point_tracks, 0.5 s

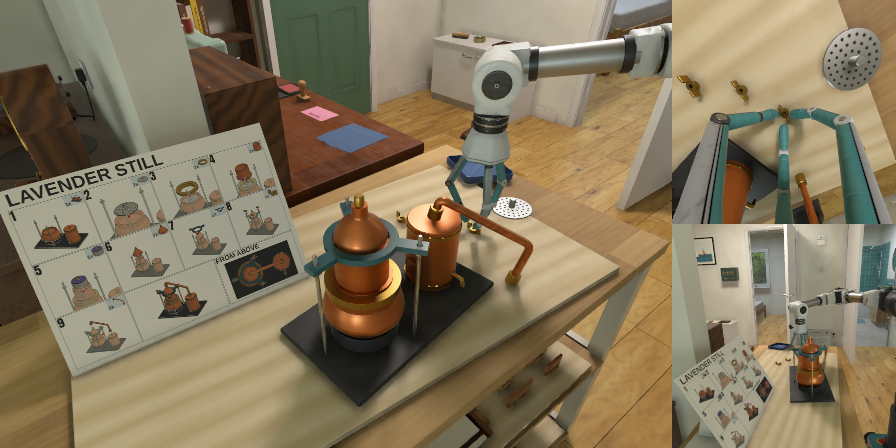R 288 -9 877, 6 81 59, 84 27 -47, 20, tips 0 -17 199, 14 9 199, -13 7 199. Base. Camera 1329, -7 -81 -58
0: (481.8, 167.6, 0.807)
1: (464.3, 216.2, 0.886)
2: (483.5, 221.3, 0.868)
3: (0.000, -0.017, 0.199)
4: (0.014, 0.009, 0.199)
5: (-0.013, 0.007, 0.199)
base: (0.000, 0.000, 0.000)

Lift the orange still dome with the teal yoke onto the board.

0: (486.5, 100.7, 0.716)
1: (460.6, 161.0, 0.799)
2: (495.0, 166.8, 0.772)
3: (0.000, -0.028, 0.200)
4: (0.024, 0.014, 0.199)
5: (-0.025, 0.014, 0.200)
